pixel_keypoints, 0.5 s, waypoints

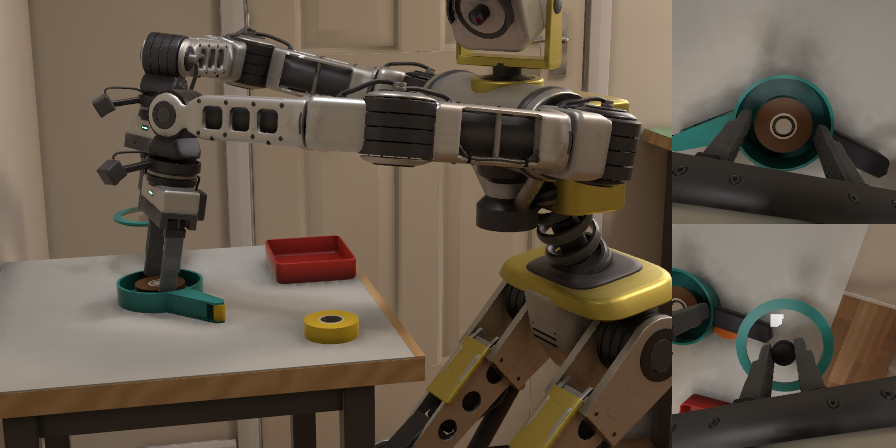R -259 -28 1561, -12 98 14, -63 -18 75, 24. L -226 66 1419, -14 97 19, -38 -23 89, 71. Base. Camera 445, -2 -97 -25

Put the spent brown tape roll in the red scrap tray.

R325343500321470506313467494 L336454503 B500500500
